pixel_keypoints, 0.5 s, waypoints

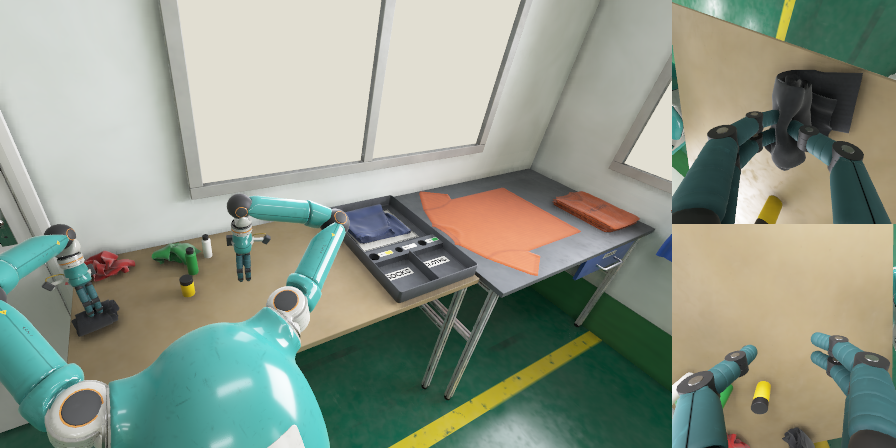R -292 145 1142, -8 83 55, 20 55 -81, 59, tips 0 -39 145, 12 37 147, -12 38 147. L -720 255 1061, 21 94 29, -68 -7 73, 6, tips 0 11 144, 12 -12 146, -12 -12 146. Base. Camera 1727, 8 -83 -55

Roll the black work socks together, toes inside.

R406521500409553503408580497t500500500i500500500m500500500 L239570542256623519257624525t500493497i500507497m500506498 B500500500
